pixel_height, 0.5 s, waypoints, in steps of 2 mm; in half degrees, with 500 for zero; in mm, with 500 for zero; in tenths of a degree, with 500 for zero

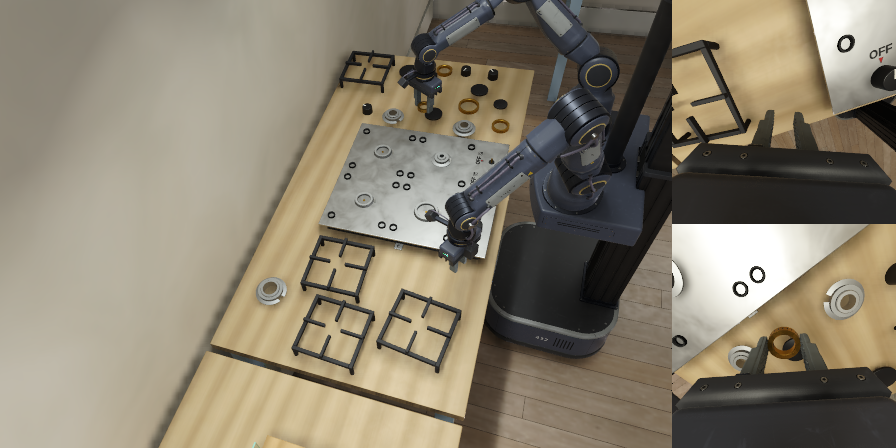R 144 1251 1404, 0 100 1, -66 -1 75, 43. L 174 1247 778, 1 100 0, 71 -1 70, 26. Base. Camera 2180, -9 80 60, 99 12 0

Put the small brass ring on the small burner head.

R435134464500500500485 L443300459499463501500
